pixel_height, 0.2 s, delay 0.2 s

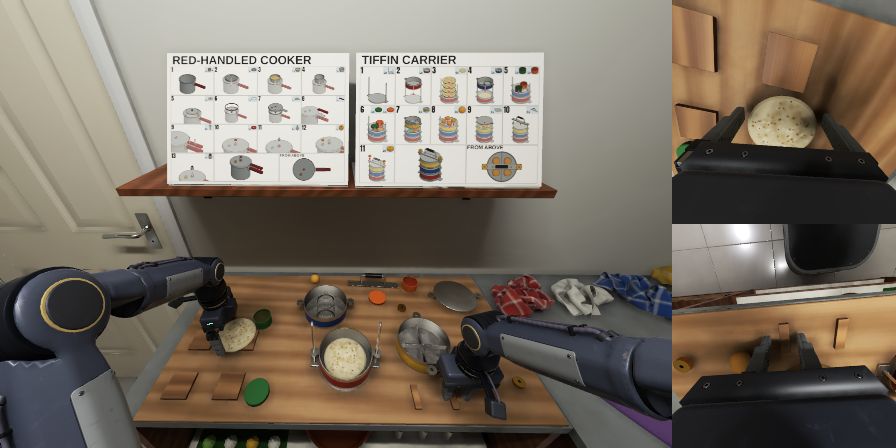R 274 614 273, 0 100 0, -100 0 1, 36. L -312 613 432, 0 100 0, -13 0 99, 110. Base. Head 0 31. Camera 653, 0 51 86, 100 0 0

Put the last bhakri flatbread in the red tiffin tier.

L233332030 B500500500 E499501
